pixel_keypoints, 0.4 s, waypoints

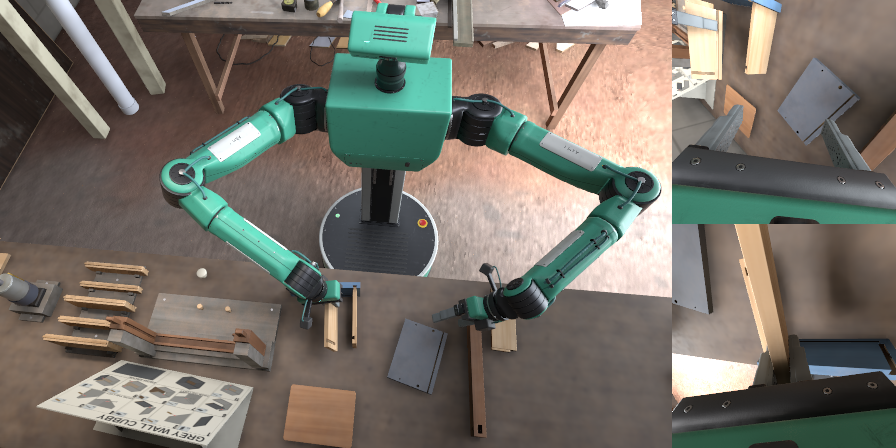R -9 224 1166, 34 44 83, -94 15 31, 12. L 293 246 1058, -61 40 69, 79 25 55, 92. Base. Camera 1269, -5 -47 -88

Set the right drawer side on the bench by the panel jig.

R448589500461611508453610501 L653624500626645500598638500 B500500500
